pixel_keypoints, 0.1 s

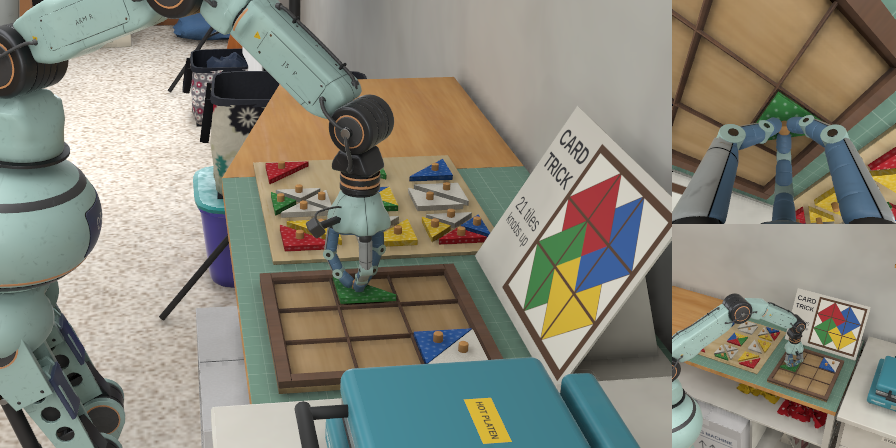R 33 85 1714, -2 91 42, -24 -41 88, 8, tips 0 -12 146, 11 6 146, -10 6 146. Base. Camera 842, 2 -91 -42

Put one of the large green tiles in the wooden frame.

R522480501521590503518582499t500513493i481489488m519489488 B500500500
